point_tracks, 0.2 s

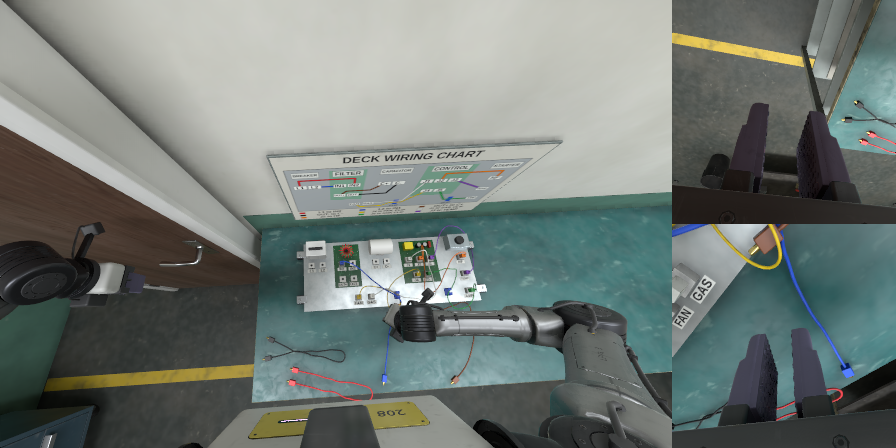R 180 292 669, -2 39 92, 84 51 -20, 15. L -458 134 499, 0 36 93, 100 -6 2, 24. Base. Head -4 69. Camera 851, 0 -36 -93
0: (408.4, 321.6, 0.558)
1: (390.3, 317.6, 0.672)
2: (400.6, 324.6, 0.665)
10: (68.9, 275.8, 0.387)
11: (138.8, 282.6, 0.500)
12: (118.6, 284.0, 0.499)
base: (0.000, 0.000, 0.000)
head: (-0.063, 1.201)

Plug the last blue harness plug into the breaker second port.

0: (420.8, 318.1, 0.566)
1: (401.7, 312.8, 0.682)
2: (410.3, 322.3, 0.672)
10: (69.1, 275.7, 0.387)
11: (138.8, 282.6, 0.500)
12: (118.6, 284.0, 0.499)
